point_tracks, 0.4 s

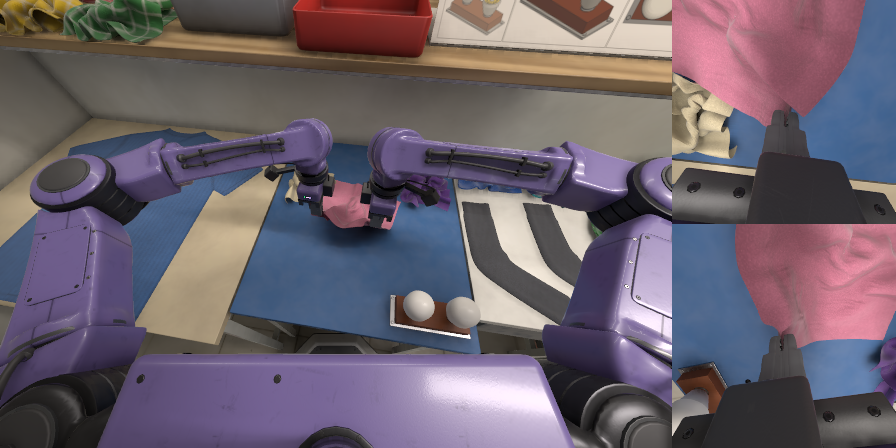R 99 -7 552, 0 53 85, 19 -83 52, 2. L -50 -39 587, 0 53 85, -19 83 -52, 2. Base. Head 0 57. Camera 565, 0 -54 -84
0: (384.3, 187.4, 0.450)
1: (374.7, 223.7, 0.546)
2: (375.6, 216.4, 0.558)
10: (311.7, 175.7, 0.486)
11: (314.8, 211.7, 0.582)
12: (316.8, 205.0, 0.593)
base: (0.000, 0.000, 0.000)
head: (0.000, 1.001)

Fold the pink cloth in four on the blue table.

0: (372.3, 184.9, 0.386)
1: (363.7, 227.1, 0.481)
2: (365.1, 217.9, 0.494)
10: (286.5, 171.9, 0.417)
11: (294.3, 214.2, 0.512)
12: (297.3, 205.7, 0.525)
base: (0.000, 0.000, 0.001)
head: (0.002, 1.002)
